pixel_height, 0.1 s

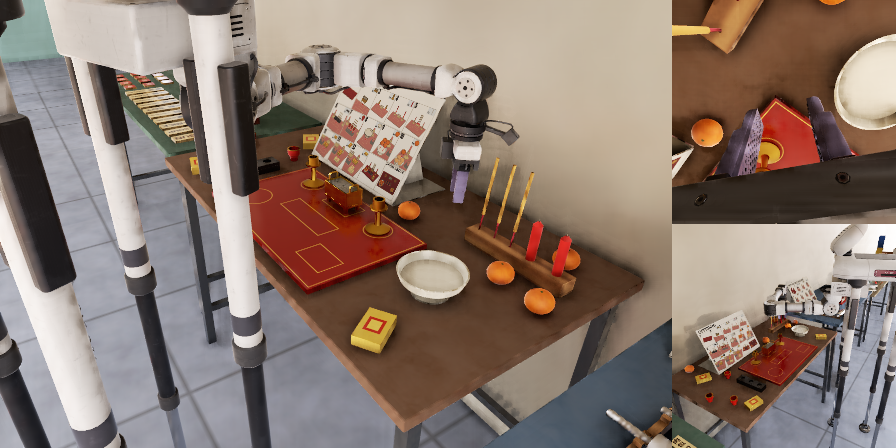R 257 468 947, -2 100 1, -9 0 -100, 42. Base. Camera 631, 0 50 87, 100 -1 0

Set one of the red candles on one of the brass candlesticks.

R483194169501496499500 B500500500
